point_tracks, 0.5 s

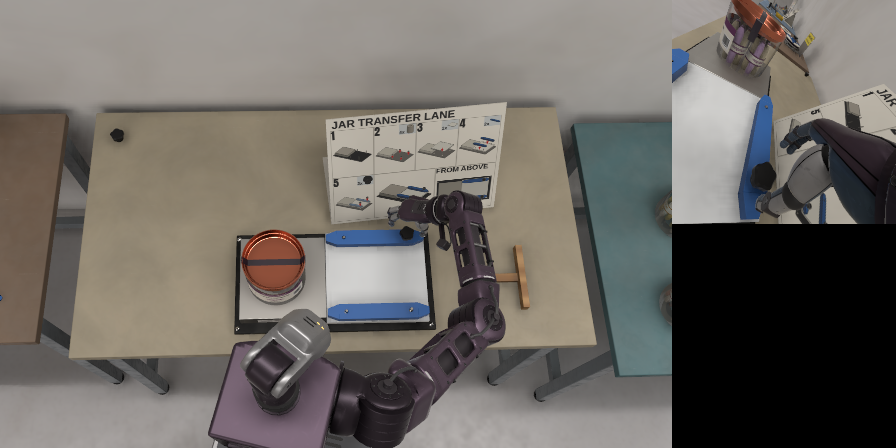R 168 7 1618, -3 38 92, -92 -38 13, 61, tips 14 2 105, 19 76 105, 6 75 105, -9 34 55, -18 33 50. Base. Camera 1608, 3 -38 -93
0: (413.6, 205.0, 1.508)
1: (422.8, 232.5, 1.613)
2: (390.7, 219.3, 1.624)
3: (0.014, 0.002, 0.105)
4: (0.019, 0.076, 0.105)
5: (0.006, 0.075, 0.105)
6: (-0.009, 0.034, 0.055)
7: (-0.018, 0.033, 0.050)
base: (0.000, 0.000, 0.000)

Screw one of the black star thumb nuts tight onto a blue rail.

0: (413.9, 205.2, 1.507)
1: (422.9, 232.6, 1.613)
2: (391.2, 219.6, 1.623)
3: (0.013, 0.003, 0.104)
5: (0.006, 0.076, 0.105)
6: (-0.009, 0.034, 0.056)
7: (-0.018, 0.032, 0.049)
